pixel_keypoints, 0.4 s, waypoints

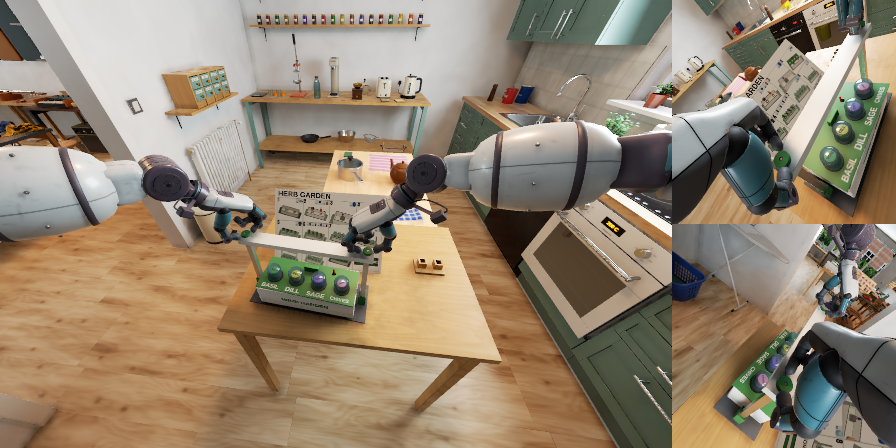R 84 75 612, 0 76 65, -100 -1 1, 16, tips 24 33 133, 26 84 135, 9 54 93. L -268 32 665, -1 77 64, -73 43 -52, 16, tips 25 -32 133, 25 -84 136, 8 -54 92. Base. Camera 713, 0 -76 -65

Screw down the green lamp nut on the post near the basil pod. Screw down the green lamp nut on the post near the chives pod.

R533489500535535513522544487t500500500i499500500m500500500 L397466498405523489414507509t500500500i500500500m500500500 B500500500
